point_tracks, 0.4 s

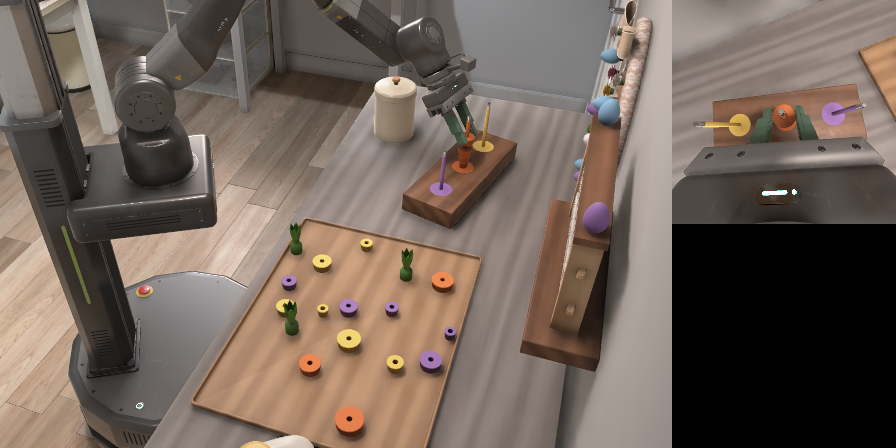R 278 -189 1475, 46 85 25, -62 51 -60, 31. Base. Camera 934, -1 -77 -64
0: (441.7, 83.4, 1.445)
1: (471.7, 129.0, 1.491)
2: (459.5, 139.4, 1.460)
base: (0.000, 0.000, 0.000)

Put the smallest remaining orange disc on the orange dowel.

0: (441.1, 88.4, 1.453)
1: (473.3, 131.5, 1.504)
2: (456.2, 146.3, 1.461)
